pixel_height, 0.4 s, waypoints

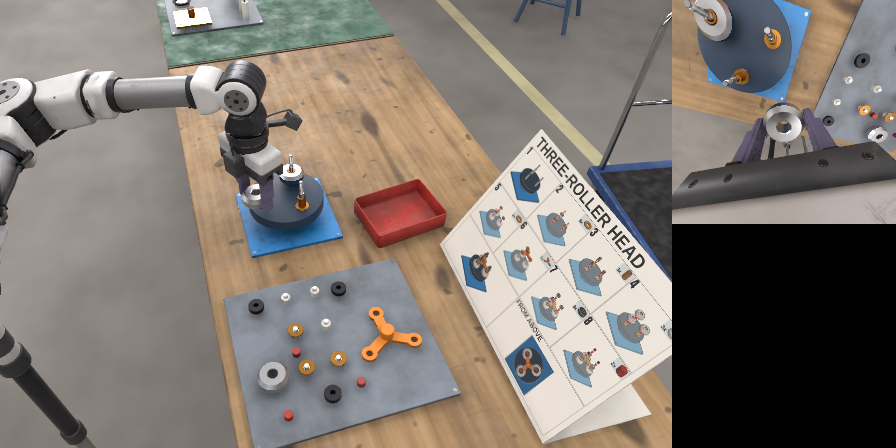R -140 693 732, 0 100 0, 72 0 -70, 52. Base. Camera 842, 0 72 69, 100 -1 0

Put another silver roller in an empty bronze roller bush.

R256158162501500500488 B500500500
